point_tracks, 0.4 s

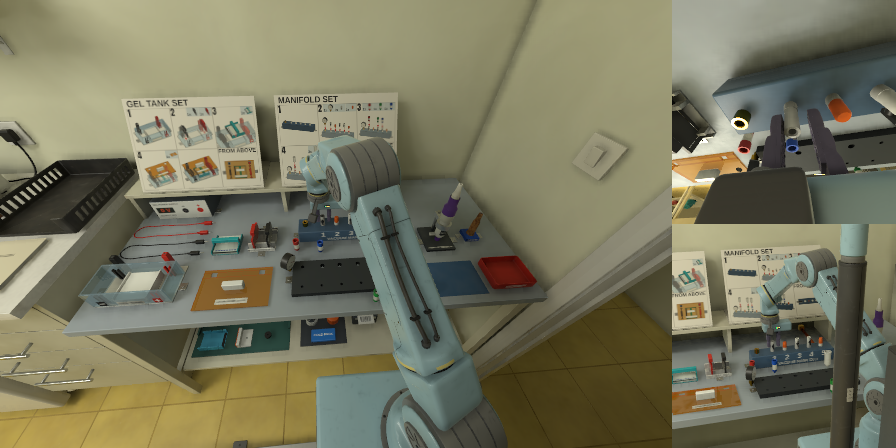R -54 -21 816, 0 71 71, 100 -6 5, 24. Base. Head -4 44. Camera 636, 0 -72 -70
0: (317.2, 188.3, 0.731)
1: (312.6, 217.3, 0.815)
2: (325.6, 216.6, 0.818)
base: (0.000, 0.000, 0.000)
head: (-0.073, 0.771)

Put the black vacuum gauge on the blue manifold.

0: (313.2, 182.0, 0.701)
1: (303.1, 211.5, 0.790)
2: (328.4, 213.4, 0.782)
